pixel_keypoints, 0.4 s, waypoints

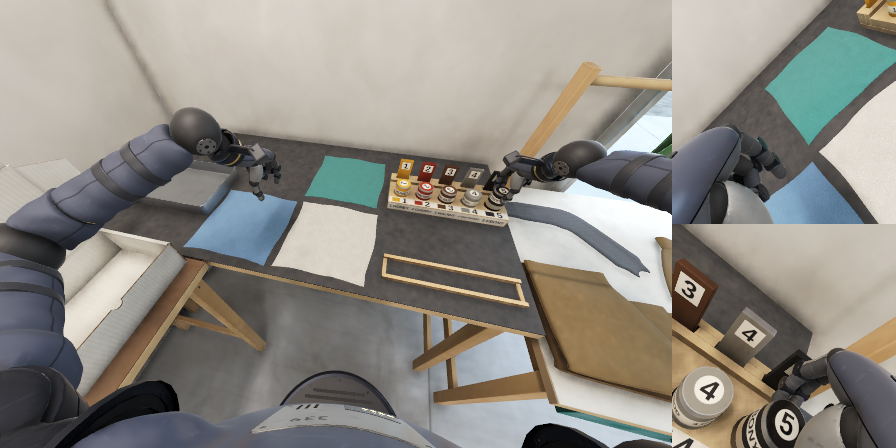R 488 -92 658, 2 61 79, 22 -78 59, 39, tips 15 19 124, 24 72 125, 6 74 125, -10 42 56, -22 42 51. L -171 -94 573, 0 64 77, -40 70 -59, 34, tips 15 -13 125, 15 -81 125, 6 -44 74, -10 -40 66, -22 -39 59. Base. Head 5 50. Camera 1391, 0 -64 -77

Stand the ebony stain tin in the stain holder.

R690402501665461507661445494t500520496i499490498m500490498r501500500l500500500 L420380500425455496439434504t500500500i500500500m500500500r500500500l500500500 B499500500 E501500
